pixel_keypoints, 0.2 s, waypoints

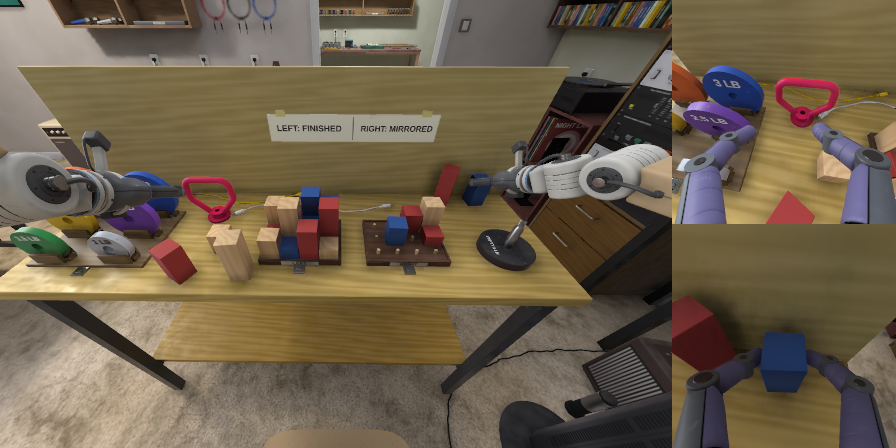R 415 -119 664, -7 -14 99, 100 -6 6, 39, tips 0 -28 145, 0 27 146. L -353 -57 462, -14 -11 98, 98 -12 13, 60, tips 0 39 146, 0 -38 147. Base. Head 0 41. Camera 423, 0 -75 -66

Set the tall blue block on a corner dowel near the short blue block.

R679433500637437500651435499t500509498i500487497 L273454500346453501298459499t500500500i500500500 B500500500
